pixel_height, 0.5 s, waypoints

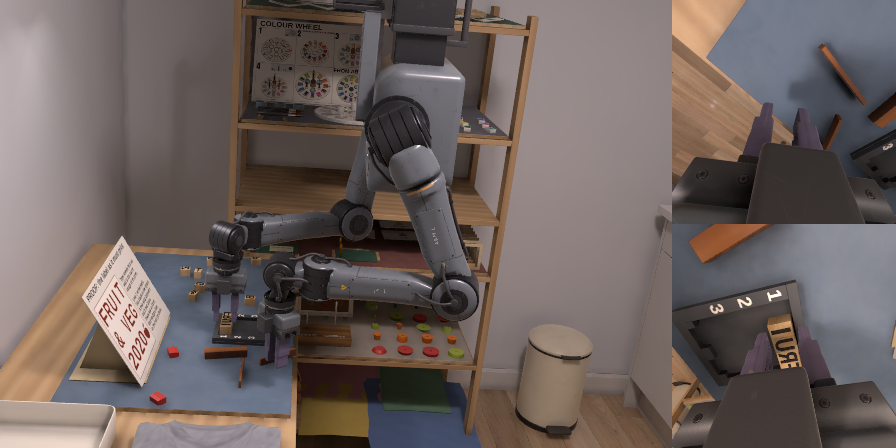R -211 856 1676, 0 100 0, -100 0 0, 33. L -68 837 1452, 0 100 0, -61 0 79, 26. Base. Camera 920, 3 33 94, 100 -8 0

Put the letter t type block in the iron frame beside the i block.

R214290078500558500509 L276357082 B500500500
